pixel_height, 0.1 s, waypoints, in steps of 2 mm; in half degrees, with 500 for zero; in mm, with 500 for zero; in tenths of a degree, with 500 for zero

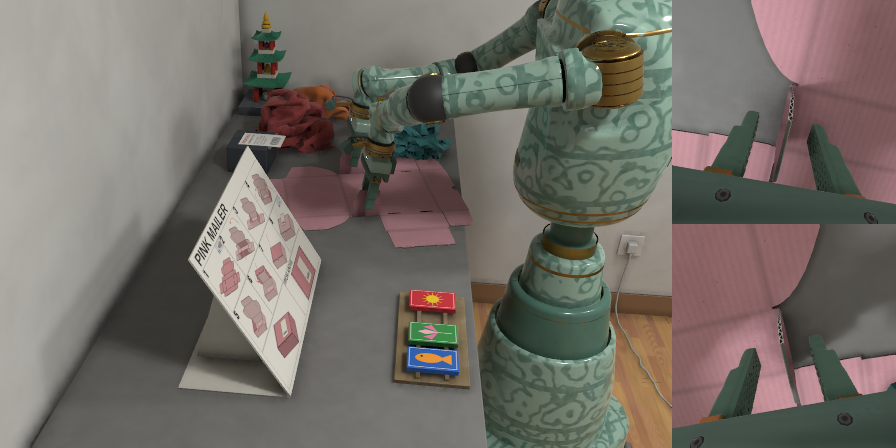R 57 809 1739, -17 98 -2, -13 0 99, 46. L 88 811 1512, -17 98 -3, -14 1 99, 46. Base. Camera 1659, 1 50 86, 100 -2 0

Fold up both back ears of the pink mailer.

R352157425500500501460 L366198424501501501460 B500500500
